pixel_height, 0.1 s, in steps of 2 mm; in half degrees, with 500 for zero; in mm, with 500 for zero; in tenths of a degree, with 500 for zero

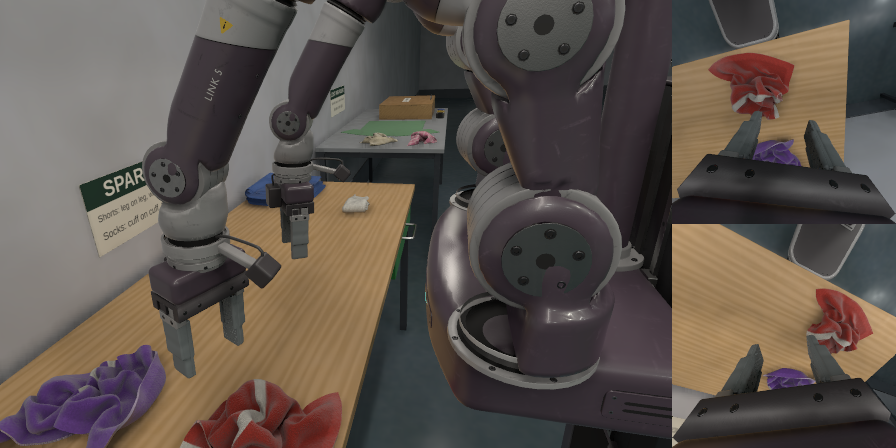R -92 326 713, -6 100 0, 34 2 -94, 62. L -167 324 419, -7 100 3, -61 -2 -79, 61. Base. Camera 1401, -2 38 93, 100 5 0

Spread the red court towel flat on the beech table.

R298256527501486499496 L215363528499517499500 B500500500
